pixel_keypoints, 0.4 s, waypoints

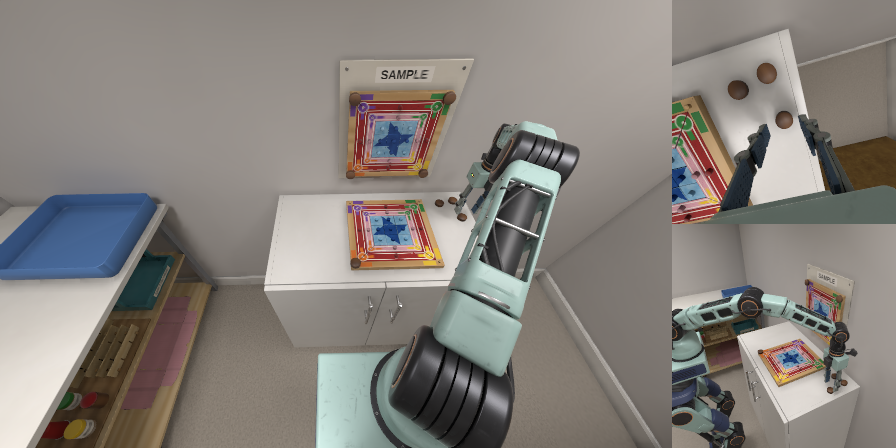R 480 -58 892, 0 64 77, 100 -2 2, 52. Base. Camera 1509, 0 -63 -77

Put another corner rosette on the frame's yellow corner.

R641448530617483528635483527
